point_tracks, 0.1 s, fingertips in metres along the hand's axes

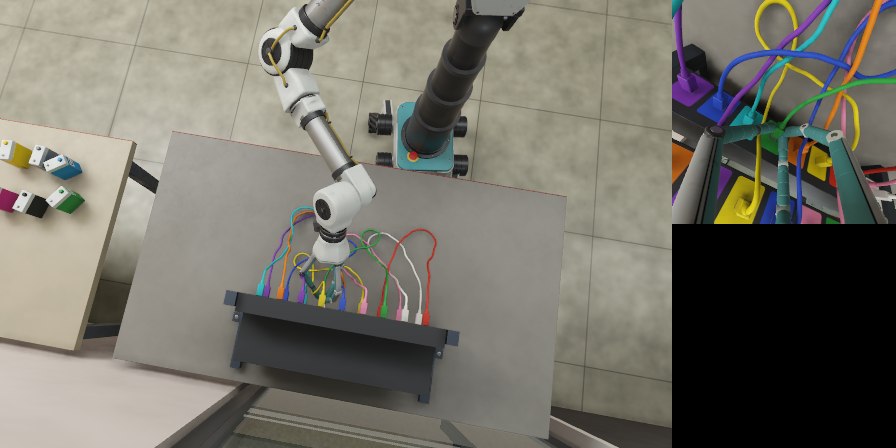R -23 184 1124, -8 78 62, 99 11 -1, 7, tips 0 -20 198, 3 2 197, -6 2 198. Base. Camera 1218, 0 -20 -98
0: (329.2, 261.1, 1.049)
1: (320.6, 295.0, 1.124)
2: (331.3, 296.2, 1.124)
3 thumb: (0.000, -0.020, 0.198)
4 index: (0.003, 0.002, 0.197)
5 middle: (-0.006, 0.002, 0.198)
base: (0.000, 0.000, 0.000)

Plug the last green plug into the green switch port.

0: (328.4, 263.5, 1.048)
1: (319.4, 297.5, 1.122)
2: (331.1, 298.8, 1.122)
3 thumb: (0.000, 0.002, 0.191)
4 index: (-0.006, -0.015, 0.190)
5 middle: (0.004, -0.014, 0.191)
base: (0.000, 0.000, 0.001)
